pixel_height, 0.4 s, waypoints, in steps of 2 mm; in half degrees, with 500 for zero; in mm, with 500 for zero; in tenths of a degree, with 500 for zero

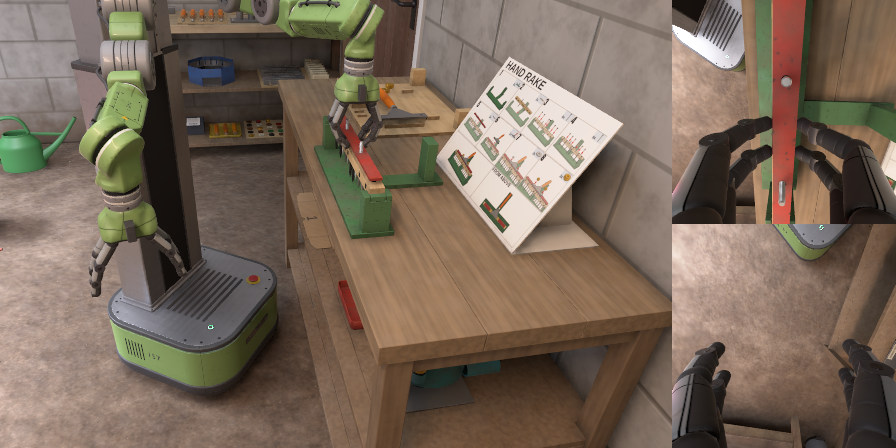R -335 613 774, 0 100 0, 90 0 43, 126, tips 18 -74 147, 18 74 147, -18 74 147, -18 -74 147. L 59 480 1108, 0 100 -1, 98 0 21, 25, tips 18 20 145, 18 -20 145, -18 -20 145, -18 20 146. Base. Camera 1399, 2 54 84, 100 -4 0

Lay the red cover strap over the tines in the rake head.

R138273393500500500500i500500500m500500500 L353134464500493500503t500500499i500499500m500499500r500501500 B500500500
